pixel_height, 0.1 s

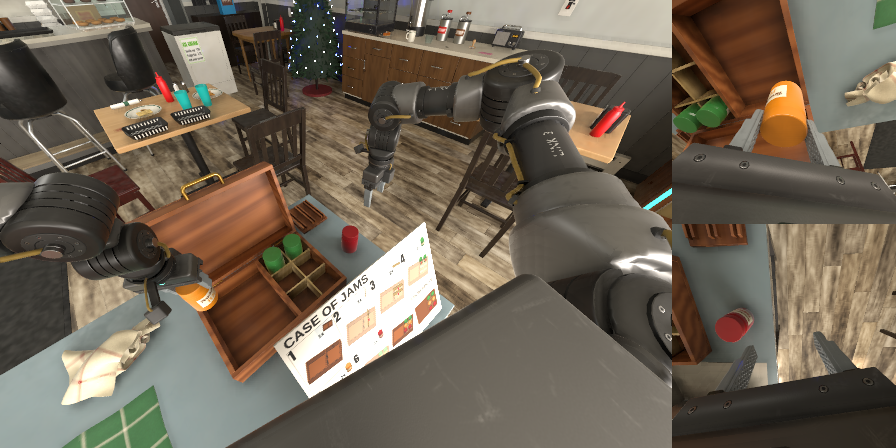R 125 492 557, 0 100 0, 58 0 82, 79. L -328 475 230, -5 98 21, -97 -1 -23, 56. Base. Head -26 49. Camera 672, 0 75 66, 100 0 0

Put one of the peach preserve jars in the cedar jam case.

R373195181 L213276200500512500490
